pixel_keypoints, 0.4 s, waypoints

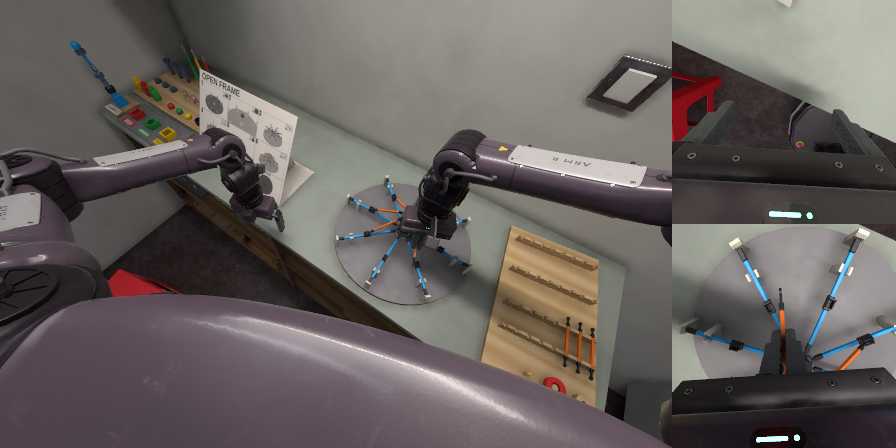R 209 51 654, 0 57 82, -98 -17 12, 4. L -220 -3 760, 0 51 86, 96 23 -13, 110. Base. Camera 1482, 0 -51 -86

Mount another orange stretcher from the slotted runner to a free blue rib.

R570481536563519537557515540 L415462501
